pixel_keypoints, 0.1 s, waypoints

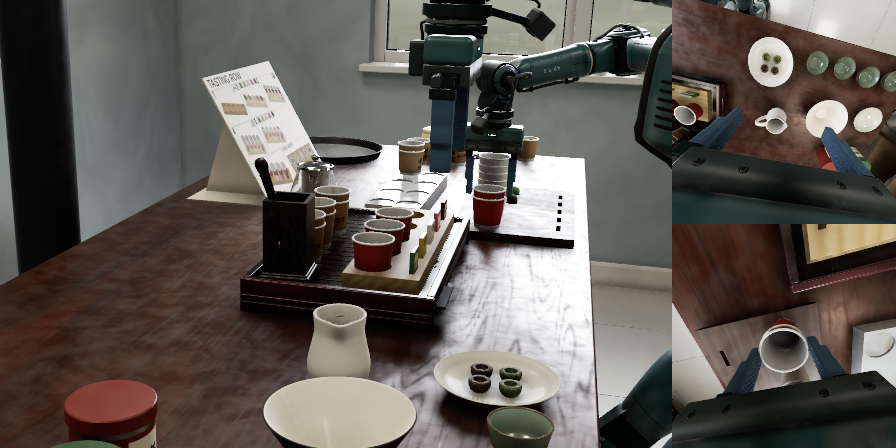R 292 -68 1657, -2 96 28, -97 -9 24, 64. L 120 -79 925, -2 96 27, -26 26 -93, 110. Base. Camera 476, 2 -96 -27

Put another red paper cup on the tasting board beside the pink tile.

R655352500673448501631443500 L617216500 B500500500
